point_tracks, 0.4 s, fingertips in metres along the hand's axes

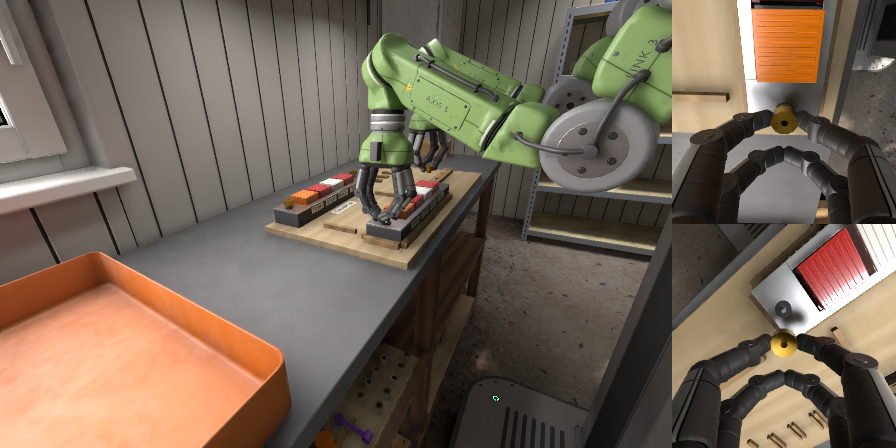R 245 -163 837, 6 91 41, -94 19 -29, 18, tips 19 -16 147, 18 17 147, -18 5 143, -18 -5 143. L 89 -19 579, 0 95 31, 83 18 -53, 17, tips 18 17 147, 18 -17 146, -18 -5 142, -18 6 143. Base. Camera 1152, -6 -91 -40
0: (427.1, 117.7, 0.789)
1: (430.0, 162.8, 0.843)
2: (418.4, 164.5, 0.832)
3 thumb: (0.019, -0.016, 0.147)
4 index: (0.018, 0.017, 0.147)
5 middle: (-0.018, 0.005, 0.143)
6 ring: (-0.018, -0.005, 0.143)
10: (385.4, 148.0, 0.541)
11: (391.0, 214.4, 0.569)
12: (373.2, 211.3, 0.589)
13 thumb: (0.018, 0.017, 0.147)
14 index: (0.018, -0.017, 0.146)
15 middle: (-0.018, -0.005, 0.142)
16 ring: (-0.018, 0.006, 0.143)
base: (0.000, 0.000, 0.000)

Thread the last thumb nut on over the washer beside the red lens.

0: (429.4, 122.9, 0.786)
1: (430.2, 168.2, 0.837)
2: (422.9, 169.2, 0.832)
3 thumb: (0.018, 0.001, 0.140)
4 index: (0.018, -0.008, 0.136)
5 middle: (-0.018, -0.007, 0.137)
6 ring: (-0.018, 0.007, 0.137)
10: (385.3, 148.8, 0.542)
11: (387.2, 214.5, 0.573)
12: (376.5, 212.6, 0.585)
13 thumb: (0.018, -0.005, 0.137)
14 index: (0.018, 0.014, 0.132)
15 middle: (-0.018, 0.011, 0.134)
16 ring: (-0.018, -0.011, 0.133)
